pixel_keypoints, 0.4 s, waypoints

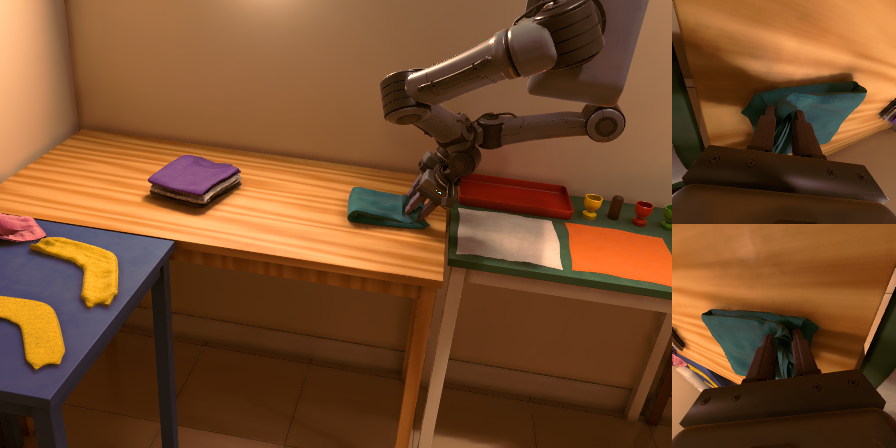R 225 -76 1846, -55 77 33, 84 52 18, 26. L 208 -30 1754, -51 61 60, -83 -52 -18, 26. Base. Camera 1628, 7 -88 -47

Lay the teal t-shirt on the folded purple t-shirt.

R603403499572451500589464499 L603435499570475500587488500 B500500500
